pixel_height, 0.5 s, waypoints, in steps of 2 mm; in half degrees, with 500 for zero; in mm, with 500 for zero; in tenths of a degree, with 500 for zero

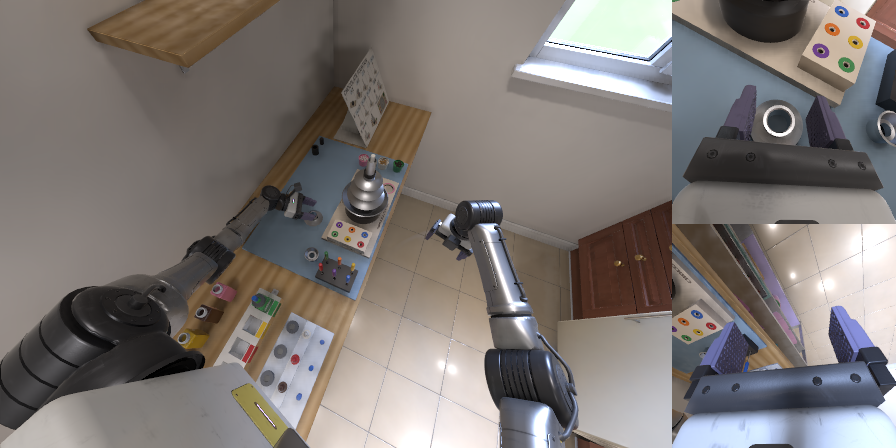R 335 632 266, 0 100 0, 77 0 -64, 94. L -99 784 479, 89 45 -3, -3 0 -100, 58. Base. Camera 1662, 0 88 47, 100 0 0

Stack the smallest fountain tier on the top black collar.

R445243515 L312212426500500500500 B500500500
